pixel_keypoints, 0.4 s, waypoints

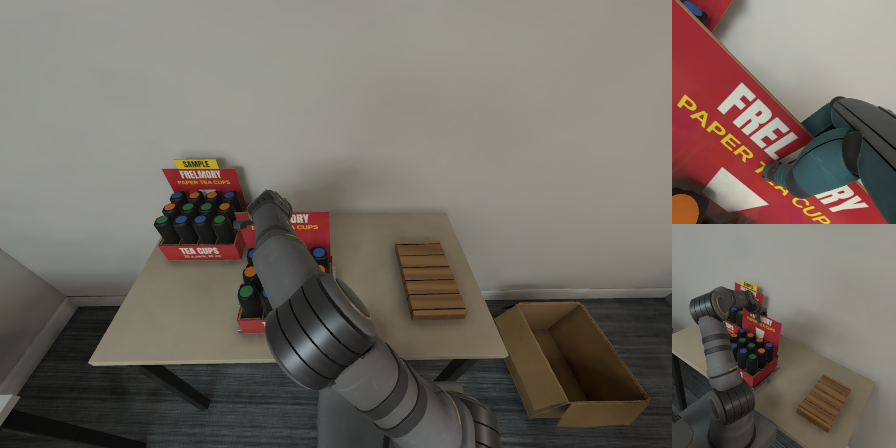R -145 -1 747, -1 60 80, 2 -80 60, 0, tips 13 33 103, 18 42 105, 4 44 104. Base. Camera 1541, 0 -70 -71

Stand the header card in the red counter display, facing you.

R442470542448516537449508536t504522490i498481490m500494497
